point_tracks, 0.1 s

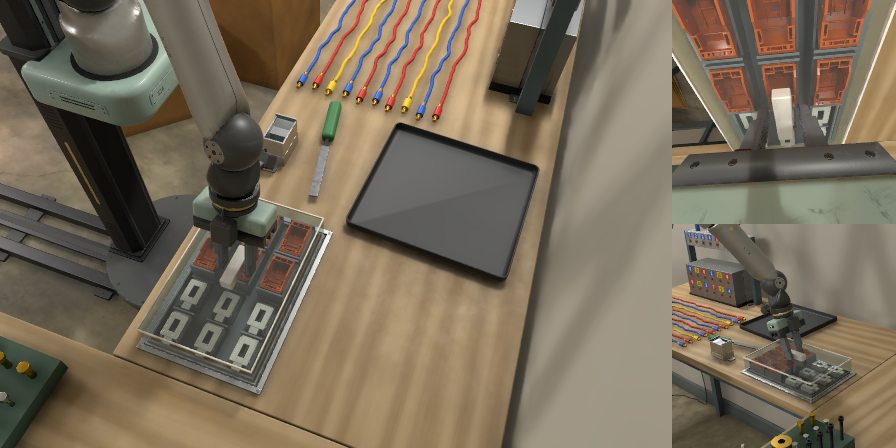R -154 61 861, -10 75 65, 94 29 -19, 36. Base. Camera 814, 2 -57 -82
0: (234.0, 202.3, 0.783)
1: (219.3, 257.3, 0.866)
2: (252.0, 268.1, 0.856)
base: (0.000, 0.000, 0.000)

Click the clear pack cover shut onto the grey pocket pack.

0: (233.2, 202.8, 0.783)
1: (218.5, 257.5, 0.867)
2: (251.3, 268.4, 0.856)
